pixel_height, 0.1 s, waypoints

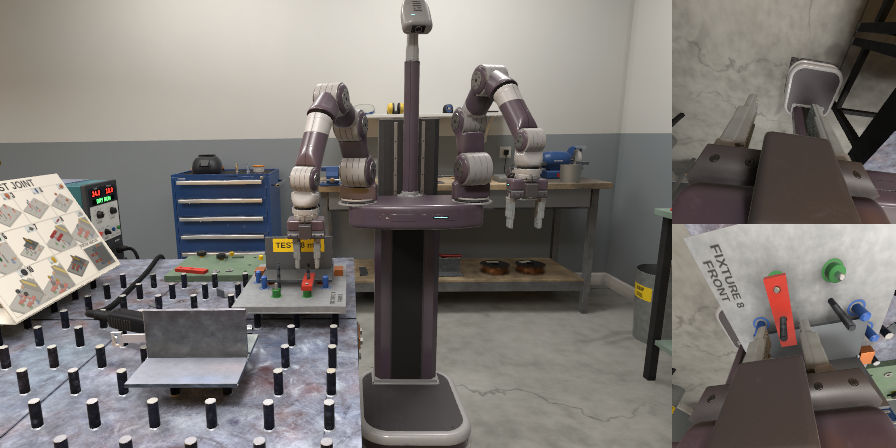R -80 335 1164, 0 100 7, -100 0 3, 40. L 512 250 1225, 0 100 1, -100 0 6, 65. Base. Camera 481, 0 19 98, 100 2 0

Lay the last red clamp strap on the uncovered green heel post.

R305255164501500500500 L523222231500500500500 B500500500
